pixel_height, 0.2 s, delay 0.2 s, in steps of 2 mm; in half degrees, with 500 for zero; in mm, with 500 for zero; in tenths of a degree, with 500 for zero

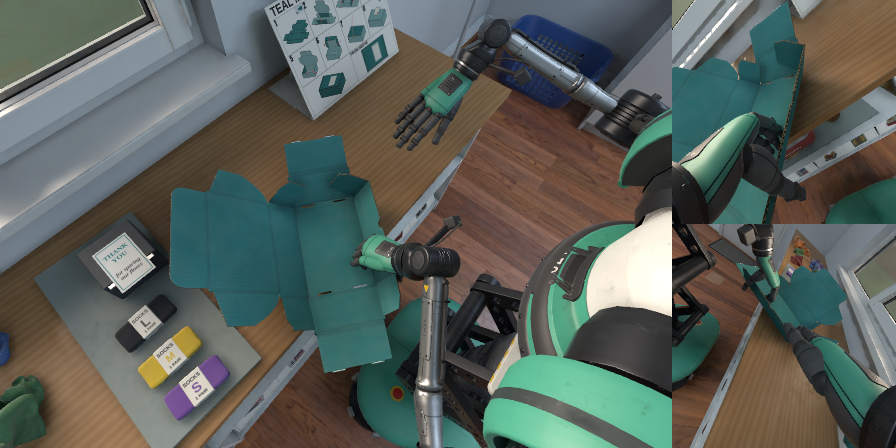R 249 615 566, 1 100 1, -78 1 -62, 30, tips 56 104 74, 27 144 96, 4 153 102, -18 144 98, -40 123 85. L 121 733 280, 6 100 -3, 76 -7 -65, 68, tips 15 6 124, 21 -84 125, 5 -70 125, -12 -69 122, -28 -90 109. Base. Camera 1545, 3 89 46, 100 -3 0

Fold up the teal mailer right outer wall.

R433130465500500500499t499501500i500500500m500500500r500500500l500499501 L379265406500500500495t500500500i500501500m499509500r500508500l500500500 B500500500
